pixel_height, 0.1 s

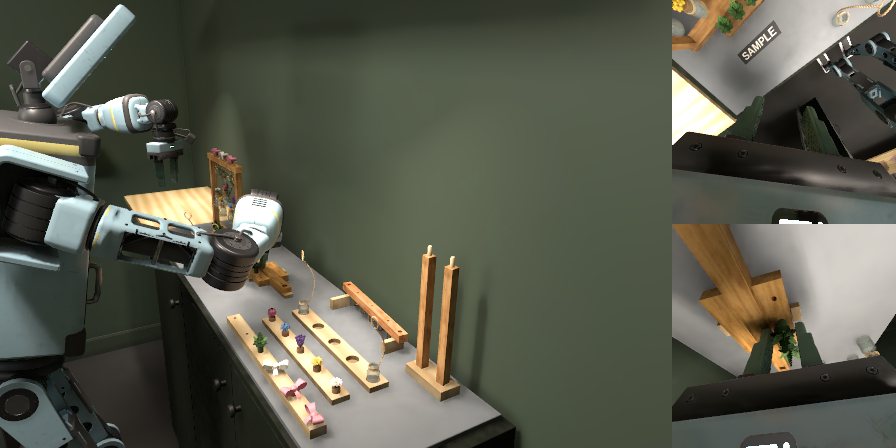R -218 549 1307, -18 93 32, -88 0 -48, 29. L -515 368 1541, -1 100 -2, -35 -2 -94, 51. Base. Camera 602, 0 31 95, 100 -1 0

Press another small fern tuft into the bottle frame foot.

R255265051500500500513 L168179235500500500500 B500500500
